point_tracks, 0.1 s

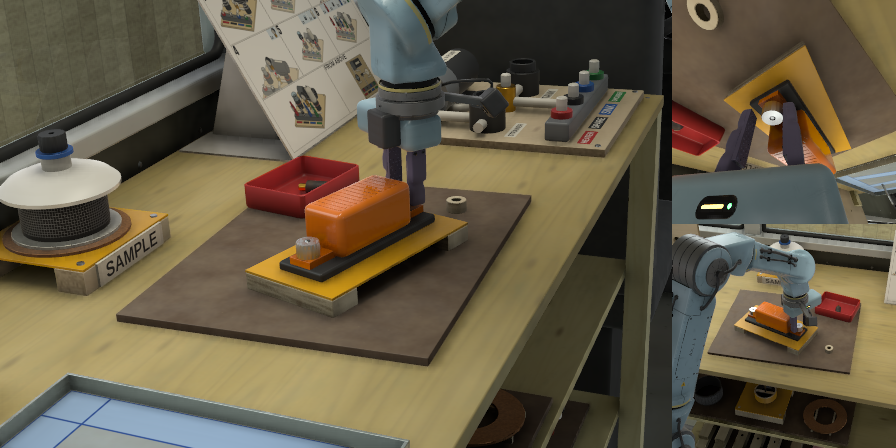R 81 -34 1141, 6 92 38, 48 31 -82, 33. Camera 1331, -6 -92 -38
0: (408.4, 79.4, 1.096)
1: (398.8, 183.6, 1.163)
2: (426.0, 197.6, 1.119)

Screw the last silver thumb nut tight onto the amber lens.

0: (412.5, 78.3, 1.098)
1: (392.4, 184.8, 1.160)
2: (439.5, 193.4, 1.129)
